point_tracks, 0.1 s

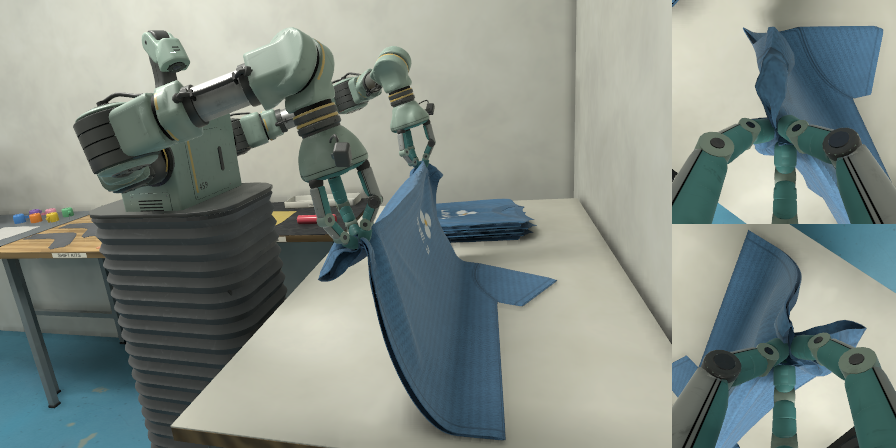R 32 15 662, 35 92 18, -88 26 39, 5, tips 0 -4 146, 10 8 147, -12 8 145. L 211 -150 1175, 33 93 18, 89 -24 -39, 6, tips 0 3 147, 4 -14 148, -14 -7 141. Base. Camera 471, -12 -96 -27
0: (328.0, 151.0, 0.640)
1: (366.7, 231.4, 0.657)
2: (350.2, 235.9, 0.666)
3: (0.000, -0.004, 0.146)
4: (0.010, 0.008, 0.147)
5: (-0.012, 0.008, 0.145)
10: (406.4, 114.3, 1.153)
11: (426.4, 160.2, 1.170)
12: (416.4, 163.3, 1.180)
13: (0.000, 0.003, 0.147)
14: (0.004, -0.014, 0.148)
15: (-0.014, -0.007, 0.141)
base: (0.000, 0.000, 0.000)

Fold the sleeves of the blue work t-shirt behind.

0: (330.3, 156.9, 0.640)
1: (386.5, 228.7, 0.644)
2: (360.0, 240.9, 0.662)
3: (0.000, 0.020, 0.130)
4: (-0.020, -0.012, 0.122)
5: (0.013, -0.008, 0.126)
10: (410.9, 115.6, 1.151)
11: (438.5, 158.1, 1.159)
12: (423.3, 164.5, 1.176)
13: (0.000, -0.023, 0.129)
14: (-0.025, 0.015, 0.120)
15: (0.001, 0.001, 0.132)
